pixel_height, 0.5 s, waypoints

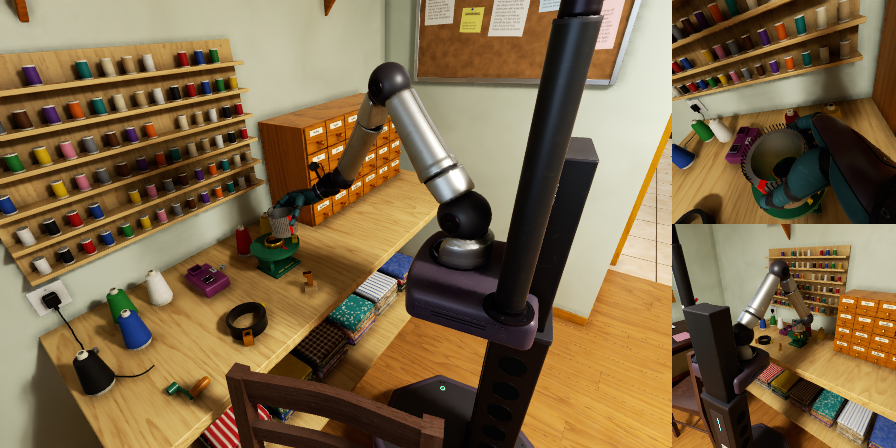R -209 512 977, -59 60 -55, -68 1 73, 83, tips 15 -4 125, 21 94 125, 3 94 126, -13 92 122, -28 89 109. Base. Camera 708, -3 49 87, 100 7 0

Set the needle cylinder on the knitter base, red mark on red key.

R269221178500483500485t501529502i500484501m501486498r500497500l500500500 B500500500
